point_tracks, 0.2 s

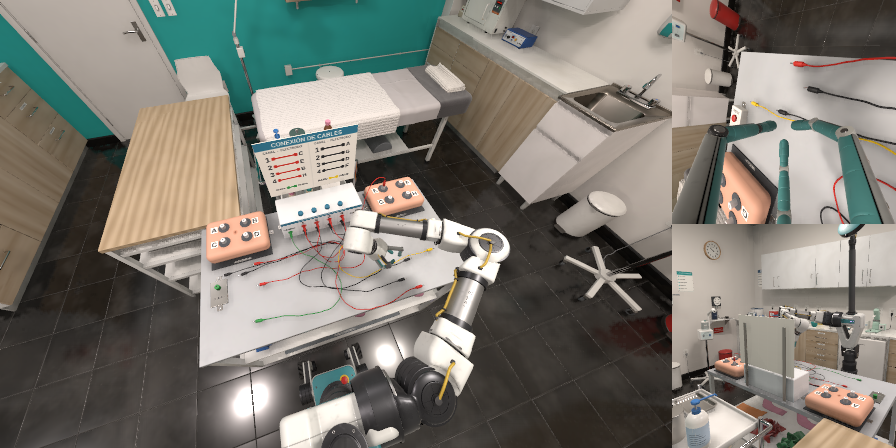R 243 133 934, 61 27 75, -79 31 53, 26, tips 0 -19 199, 17 10 199, -17 10 200. Base. Camera 976, 0 -55 -84
0: (380.1, 249.9, 0.844)
1: (398.5, 253.7, 0.922)
2: (388.3, 256.2, 0.946)
3: (0.000, -0.019, 0.199)
4: (0.017, 0.010, 0.199)
5: (-0.017, 0.010, 0.200)
base: (0.000, 0.000, 0.000)

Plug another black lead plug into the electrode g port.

0: (376.1, 264.3, 0.854)
1: (397.1, 264.4, 0.924)
2: (388.0, 268.7, 0.949)
3: (0.000, -0.020, 0.199)
5: (-0.016, 0.010, 0.200)
